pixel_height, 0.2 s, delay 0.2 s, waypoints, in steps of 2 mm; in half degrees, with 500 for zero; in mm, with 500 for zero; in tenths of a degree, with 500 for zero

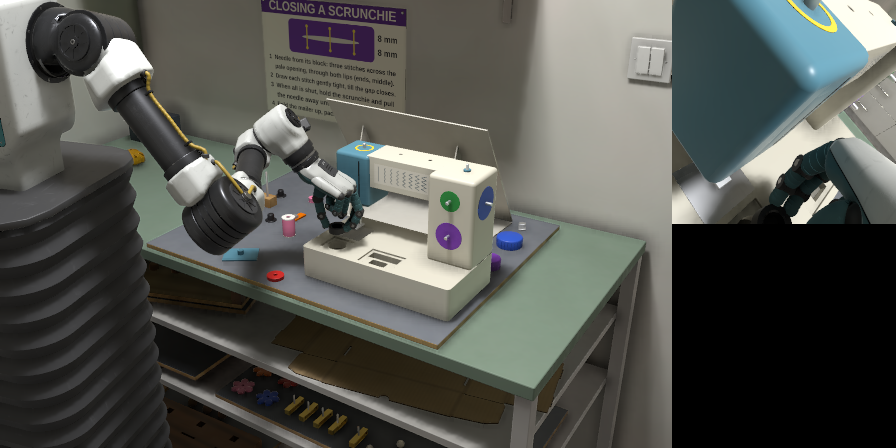R -12 642 1384, 0 100 1, 97 0 -23, 28, tips 15 24 124, 23 67 125, 7 67 125, -10 43 56, -22 42 50. Base. Camera 1570, -1 42 91, 100 2 0

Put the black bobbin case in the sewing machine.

R337221464500500500486t501509499i499495499m499496499r500500500l501498502 B500499500
